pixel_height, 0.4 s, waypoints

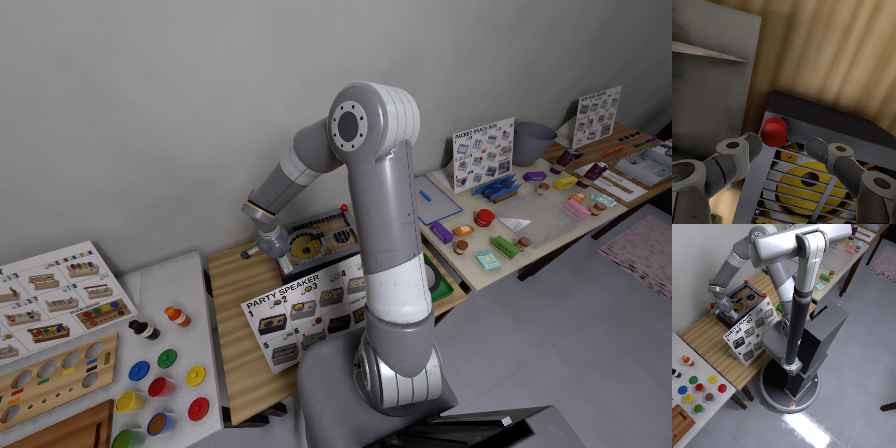R -194 735 439, 0 100 0, -60 0 80, 41, tips 0 -33 176, 30 122 159, 0 31 178, -30 123 159. Base. Camera 942, 0 77 64, 100 0 0

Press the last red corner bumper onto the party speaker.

R277258202498500499501t500500500i500504497m500500500r500502498 B500500499
